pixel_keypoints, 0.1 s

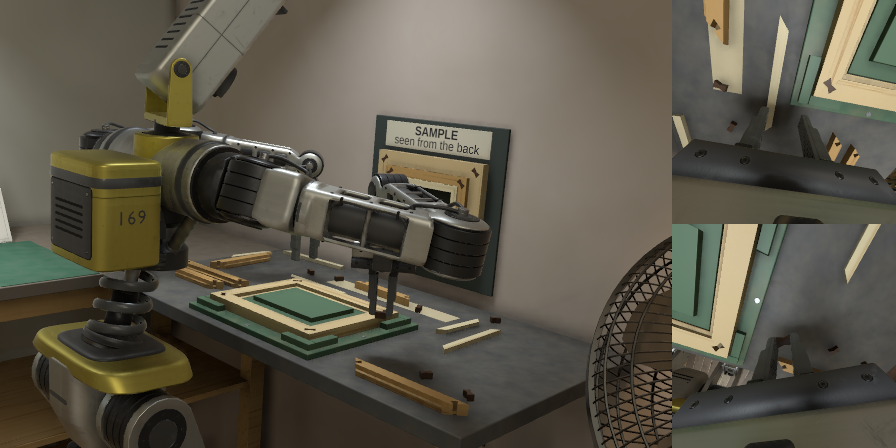R 80 148 1356, -6 98 19, 98 9 -16, 19. L -72 70 1768, -7 98 18, -74 7 -67, 42. Base. Camera 1339, 7 -98 -19

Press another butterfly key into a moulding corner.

R515524505503622503516623506 L473463523464540520476534527 B500500500
